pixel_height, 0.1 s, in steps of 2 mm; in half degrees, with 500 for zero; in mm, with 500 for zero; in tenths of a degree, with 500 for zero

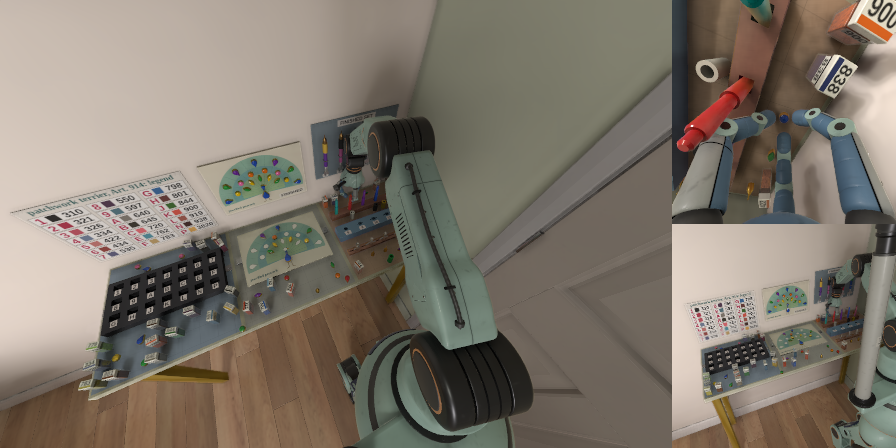R 62 698 656, -2 100 3, -27 -3 96, 24, tips 0 -20 147, 17 10 147, -17 10 146. Base. Camera 1532, 0 81 59, 100 0 0

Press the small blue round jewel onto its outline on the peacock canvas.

R350195416500501499501i500501500m500501500 B500500500
